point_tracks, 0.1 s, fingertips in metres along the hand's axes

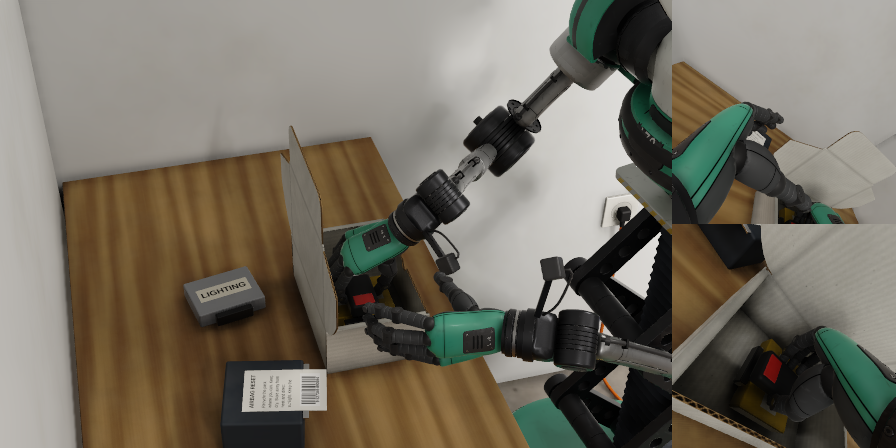R 37 106 1633, -10 62 78, -97 13 -22, 40, tips 15 18 124, 21 73 125, 4 74 125, -12 72 121, -27 69 109. L 92 93 1357, -60 -37 71, 80 -35 49, 96, tips 15 12 123, 21 -106 124, 4 -106 125, -13 -107 122, -28 -104 102. Base. Camera 1133, -1 -79 -61
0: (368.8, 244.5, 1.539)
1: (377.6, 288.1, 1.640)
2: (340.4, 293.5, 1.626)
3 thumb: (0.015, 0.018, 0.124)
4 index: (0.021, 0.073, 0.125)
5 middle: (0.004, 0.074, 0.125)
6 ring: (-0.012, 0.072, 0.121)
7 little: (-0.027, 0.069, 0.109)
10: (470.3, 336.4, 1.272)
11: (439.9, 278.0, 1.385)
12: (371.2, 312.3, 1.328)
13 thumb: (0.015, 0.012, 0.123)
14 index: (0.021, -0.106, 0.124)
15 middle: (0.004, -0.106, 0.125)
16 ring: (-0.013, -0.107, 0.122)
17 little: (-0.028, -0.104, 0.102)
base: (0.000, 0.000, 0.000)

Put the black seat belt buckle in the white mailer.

0: (368.6, 244.8, 1.540)
1: (373.2, 289.3, 1.639)
2: (345.0, 293.4, 1.629)
3 thumb: (0.015, 0.026, 0.123)
4 index: (0.021, 0.068, 0.124)
5 middle: (0.004, 0.071, 0.124)
6 ring: (-0.012, 0.071, 0.121)
10: (470.2, 336.3, 1.272)
11: (439.8, 277.9, 1.385)
12: (371.1, 312.2, 1.328)
